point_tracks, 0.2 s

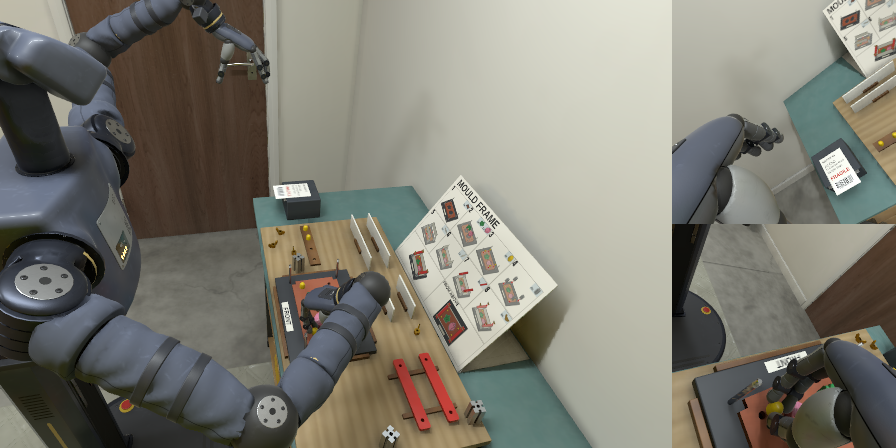R -46 235 949, -10 77 63, -80 -45 41, 5, tips 15 35 124, 25 56 125, 7 55 125, -10 43 56, -22 42 51. L -243 -379 1099, -7 78 62, -97 10 -23, 96, tips 15 12 123, 21 -106 124, 4 -106 125, -13 -107 122, -28 -104 102. Base. Camera 847, 7 -78 -62
0: (318.9, 292.1, 0.873)
1: (319.0, 330.5, 0.944)
2: (310.4, 324.5, 0.954)
3: (0.015, 0.035, 0.124)
4: (0.025, 0.056, 0.125)
5: (0.007, 0.055, 0.125)
6: (-0.010, 0.043, 0.056)
7: (-0.022, 0.042, 0.051)
10: (238.5, 28.8, 1.026)
11: (218.9, 78.3, 1.086)
12: (264.2, 77.6, 1.113)
13: (0.015, 0.012, 0.123)
14: (0.021, -0.106, 0.124)
15: (0.004, -0.106, 0.125)
16: (-0.013, -0.107, 0.122)
17: (-0.028, -0.104, 0.102)
base: (0.000, 0.000, 0.000)

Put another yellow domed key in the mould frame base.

0: (318.4, 294.9, 0.877)
1: (317.8, 332.4, 0.949)
2: (310.9, 327.6, 0.957)
3: (0.017, 0.048, 0.120)
4: (0.023, 0.049, 0.123)
5: (0.006, 0.050, 0.123)
7: (-0.021, 0.042, 0.051)
10: (238.5, 28.9, 1.026)
11: (218.8, 78.3, 1.087)
12: (264.1, 77.6, 1.114)
